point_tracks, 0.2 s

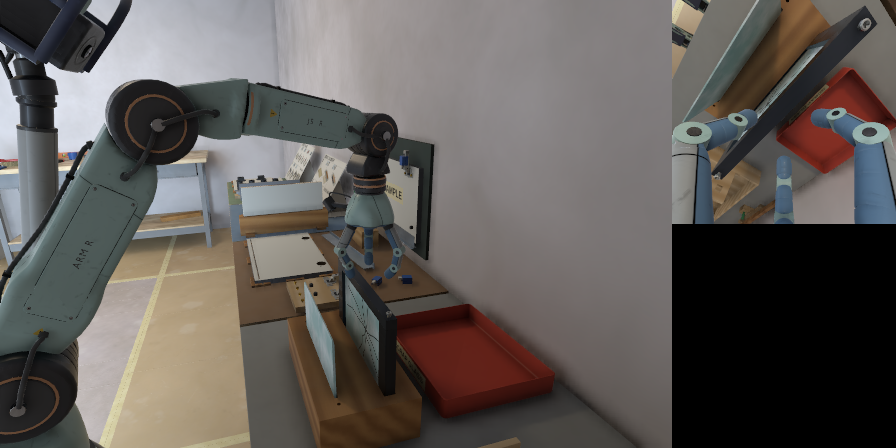R 65 83 768, 2 95 31, 89 -16 43, 65, tips 0 -40 146, 35 20 147, -35 20 146. Base. Camera 1374, -2 -95 -30
0: (368.7, 205.9, 0.731)
1: (349.3, 270.3, 0.750)
2: (386.6, 261.3, 0.786)
3: (0.000, -0.040, 0.146)
4: (0.035, 0.020, 0.147)
5: (-0.035, 0.020, 0.146)
base: (0.000, 0.000, 0.000)

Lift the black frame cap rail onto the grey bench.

0: (370.4, 206.6, 0.724)
1: (349.0, 269.8, 0.751)
2: (390.7, 264.0, 0.772)
4: (0.035, 0.021, 0.147)
5: (-0.035, 0.021, 0.147)
